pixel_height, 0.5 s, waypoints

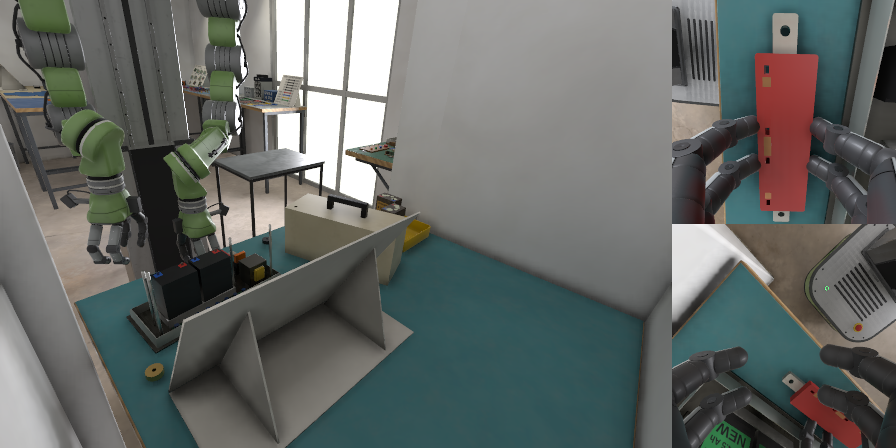R -433 403 595, -1 100 0, -9 0 100, 54, tips 18 -35 135, 18 35 135, -18 35 135, -18 -35 135. L -309 474 679, 0 100 0, 77 0 -64, 39, tips 18 27 146, 18 -27 146, -18 -27 146, -18 27 146. Base. Camera 494, 3 45 89, 100 -7 0

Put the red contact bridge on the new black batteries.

R124253091500500500500t500500500i500500500m500500500r500500500 L196240091500500500485t500488496i500519494m500520494r500480494 B500500500
